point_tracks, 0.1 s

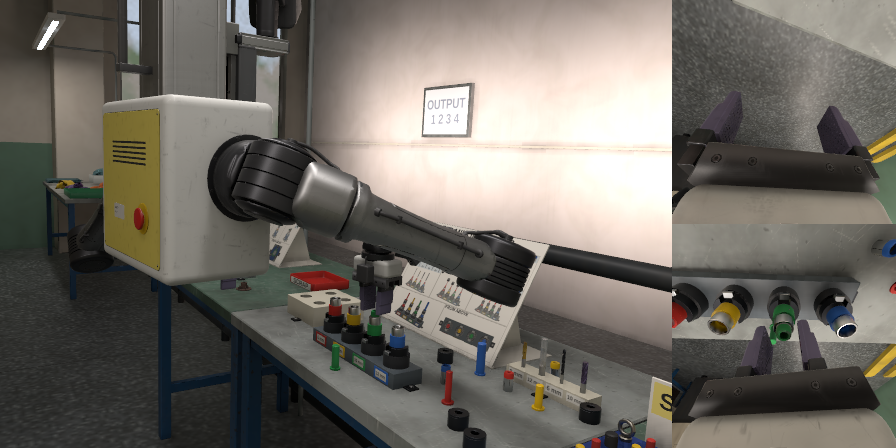R 84 173 1204, -4 99 13, 69 12 -71, 34. L -298 142 1445, -4 99 13, 62 13 -78, 94. Base. Camera 458, 4 -99 -13
0: (377.3, 249.0, 1.188)
1: (365.5, 302.0, 1.223)
2: (384.2, 307.7, 1.185)
10: (218.1, 232.2, 1.429)
11: (228.2, 283.7, 1.400)
12: (207.5, 274.6, 1.489)
base: (0.000, 0.000, 0.000)

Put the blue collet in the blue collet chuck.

0: (381.1, 240.4, 1.182)
1: (367.8, 293.6, 1.220)
2: (389.5, 299.8, 1.176)
10: (218.2, 232.2, 1.429)
11: (228.2, 283.7, 1.400)
12: (207.6, 274.6, 1.489)
